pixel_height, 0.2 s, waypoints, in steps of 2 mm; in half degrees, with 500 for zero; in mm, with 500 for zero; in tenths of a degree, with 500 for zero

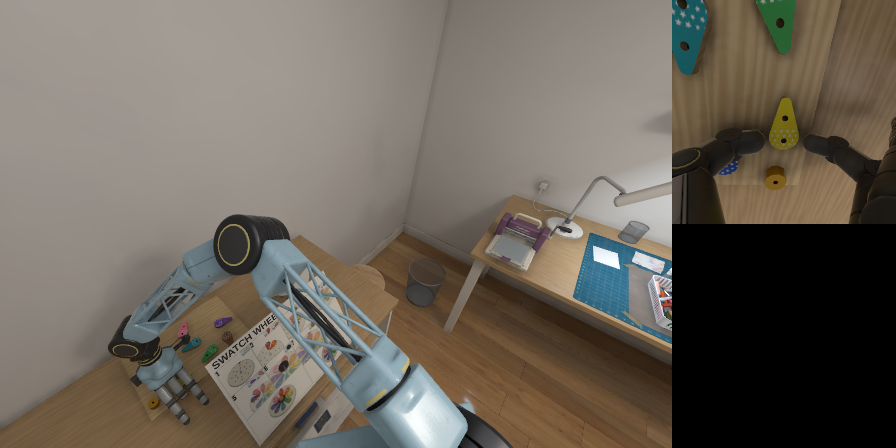R -508 941 347, 6 100 -6, 80 -9 -60, 42, tips 0 -34 158, 30 124 157, 0 32 160, -30 125 157. Base. Camera 1757, 0 63 78, 100 0 0

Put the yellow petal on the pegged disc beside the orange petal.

R176385407500500500500t500500500i500500500m500499500r500500500 B500500500
